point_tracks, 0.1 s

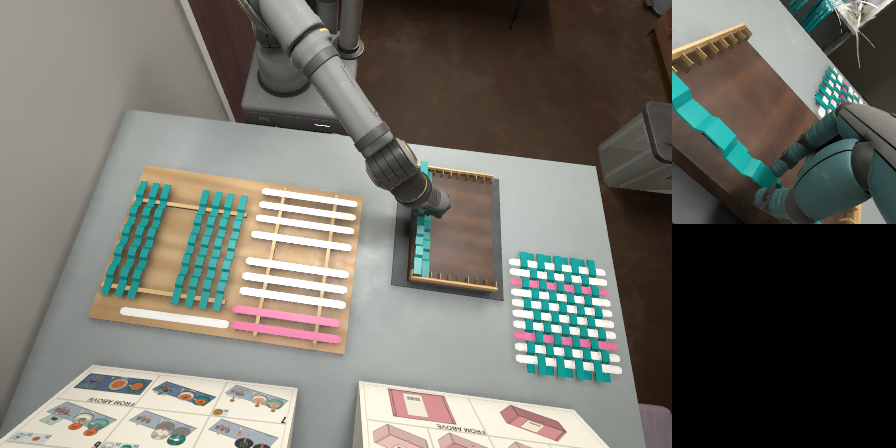R 181 -26 674, -5 32 95, 99 16 0, 5, tips 13 26 104, 13 51 105, 6 37 61. Base. Camera 690, 5 -33 -94
0: (442.7, 185.9, 0.560)
1: (415.8, 209.7, 0.674)
2: (427.6, 211.5, 0.674)
3: (0.013, 0.026, 0.104)
4: (0.013, 0.051, 0.105)
5: (0.006, 0.037, 0.061)
base: (0.000, 0.000, 0.000)

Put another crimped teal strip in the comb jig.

0: (444.1, 187.4, 0.568)
1: (418.3, 210.9, 0.681)
2: (428.3, 212.5, 0.681)
3: (0.013, 0.029, 0.104)
4: (0.013, 0.049, 0.105)
5: (0.005, 0.037, 0.060)
